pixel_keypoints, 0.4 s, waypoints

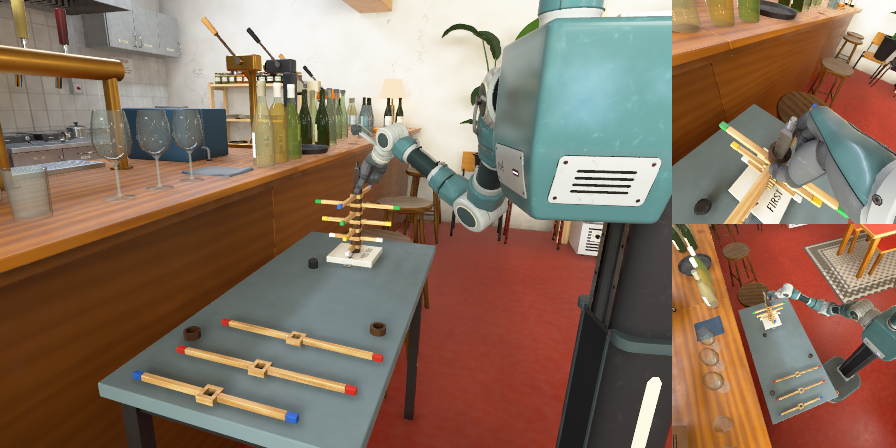R 68 -113 1306, -43 85 30, 7 -29 95, 20, tips 15 22 125, 15 69 126, 7 45 64, -10 43 57, -22 42 52. Base. Camera 1215, 1 -96 -28

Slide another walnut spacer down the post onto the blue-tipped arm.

R537397501520449497521444504t500495500i500505500m500500501r500500500l500500500 B500500500
